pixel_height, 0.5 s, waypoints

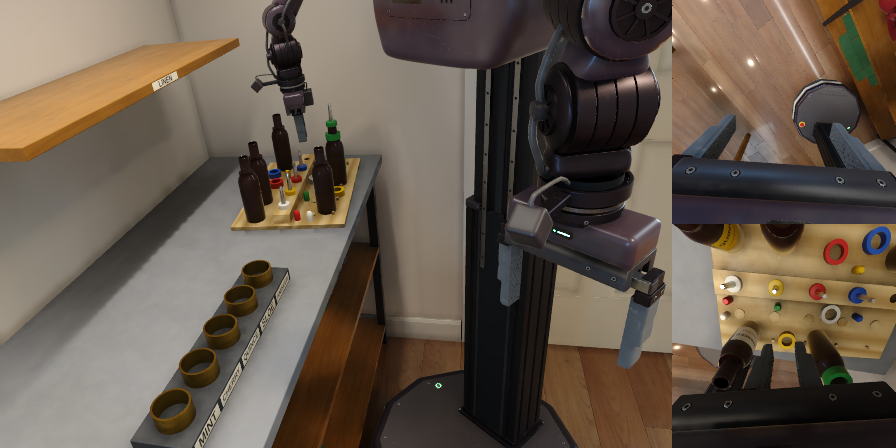R -138 441 1269, 5 100 0, -4 0 100, 24. L 180 340 377, 0 100 0, -61 0 79, 110. Base. Camera 637, -6 49 87, 99 11 0

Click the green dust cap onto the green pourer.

R302169103500511505500 L562318297
